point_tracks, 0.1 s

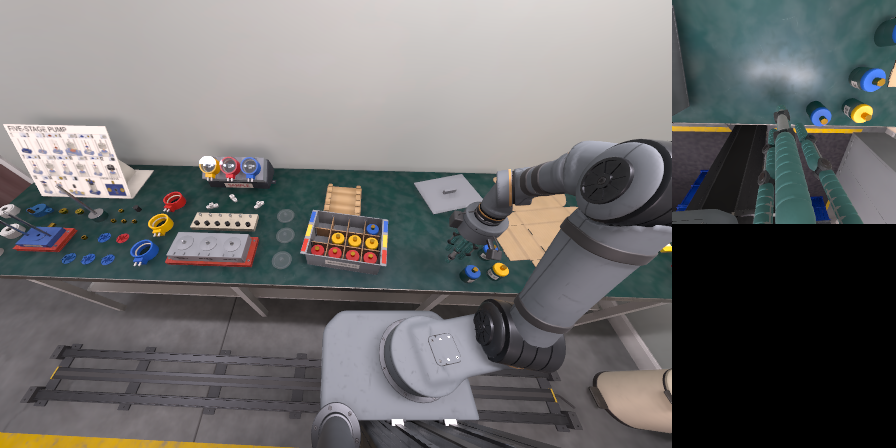R 374 96 715, -1 59 81, 72 -56 41, 36. Base. Head 0 54. Camera 765, 0 -58 -81
0: (471.0, 232.4, 0.618)
1: (447.8, 258.6, 0.704)
2: (456.6, 247.8, 0.727)
base: (0.000, 0.000, 0.000)
head: (0.000, 0.950)

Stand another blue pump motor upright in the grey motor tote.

0: (490.6, 237.0, 0.611)
1: (464.9, 263.0, 0.697)
2: (473.2, 251.9, 0.720)
head: (-0.002, 0.950)
